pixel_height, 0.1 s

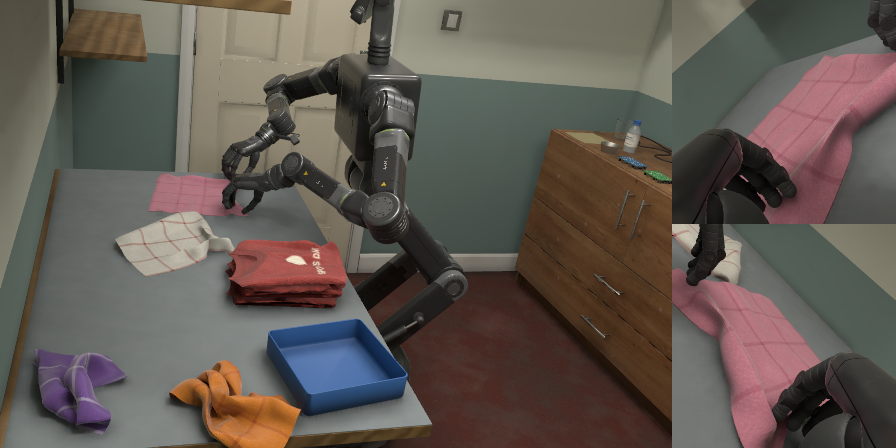R -197 764 2011, -24 95 -22, -69 -32 -65, 22, tips 15 31 123, 21 69 126, 4 68 125, -12 69 122, -28 71 109. L -165 764 1790, -30 95 9, 91 31 -27, 24, tips 16 -29 124, 21 -68 126, 4 -68 125, -12 -69 121, -28 -71 109. Base. Camera 784, 5 40 92, 99 -13 0

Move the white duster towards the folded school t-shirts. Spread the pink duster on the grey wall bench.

R238178016501500499523t502476502i500500500l500500500 L239208015499500499519t496519502i500500500m500500500l500500500 B500500500
